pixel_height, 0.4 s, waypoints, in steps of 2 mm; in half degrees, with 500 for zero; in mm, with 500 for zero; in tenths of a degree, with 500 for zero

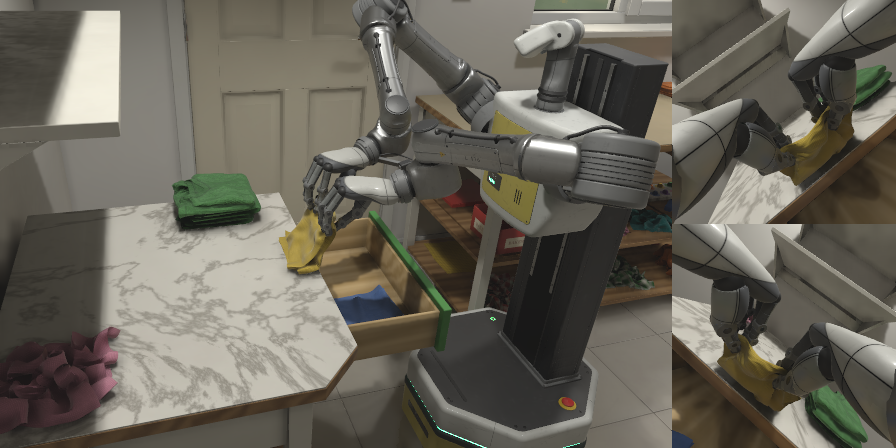R -12 562 1087, -44 86 -28, -72 -52 -46, 0, tips 17 40 136, 27 54 136, 6 55 136, -11 51 132. L 15 561 1008, -52 85 -3, 85 52 7, 0, tips 17 -39 135, 25 -54 136, 6 -56 137, -12 -52 132. Base. Camera 1457, 2 49 87, 100 -5 0

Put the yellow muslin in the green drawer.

R320174473503500495501t503523491i495489495m499492496r500501500 L333191474501500494499t503478493i497512495m499507497r500500500 B500500500
